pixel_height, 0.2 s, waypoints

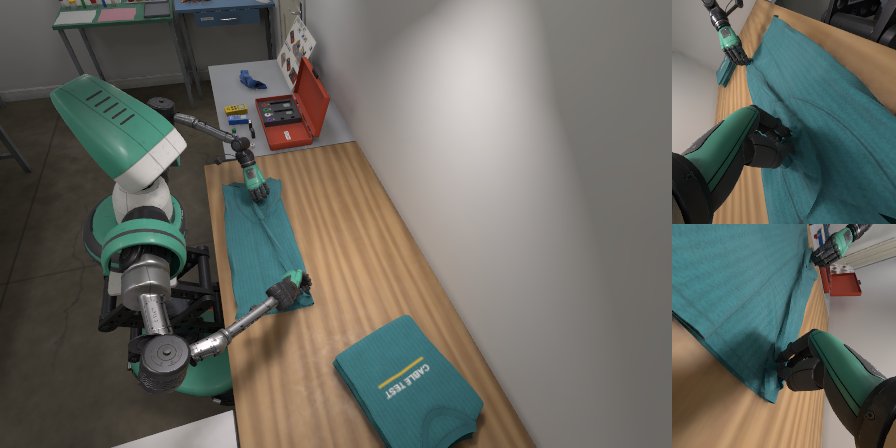R -75 1071 658, 47 87 15, -31 0 95, 0, tips 17 50 121, 23 60 127, 3 52 124, -12 48 122, -27 51 109. L -276 1061 1091, 20 98 8, -30 -2 95, 0, tips 21 -46 122, 25 -59 127, 5 -51 124, -12 -49 122, -28 -51 110. Base. Camera 1100, 3 74 67, 100 -4 0

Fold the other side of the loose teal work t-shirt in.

R300291029500500500500t503524486i496473489m501492496r500500500l500500500 L257197039500500500501t499472484i495524490m500506496r500500500l500500500 B500500500
